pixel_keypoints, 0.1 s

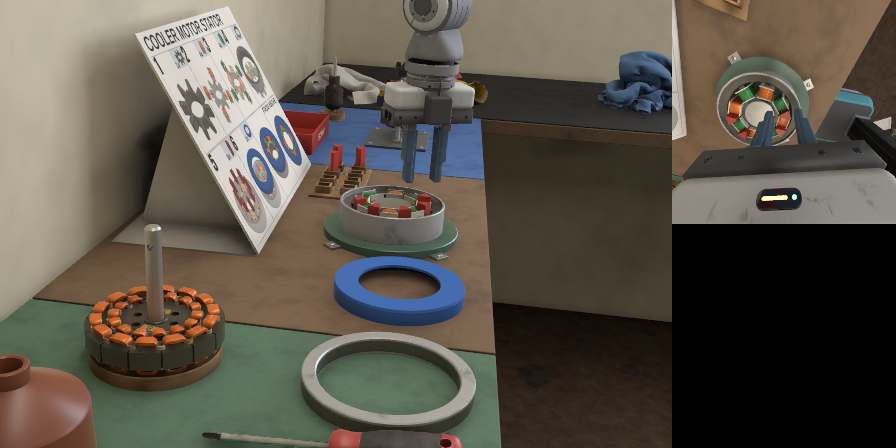R 118 -70 1069, -5 94 35, 97 -4 25, 29. Camera 382, 5 -94 -34

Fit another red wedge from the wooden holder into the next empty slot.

R581281520561411517588407521
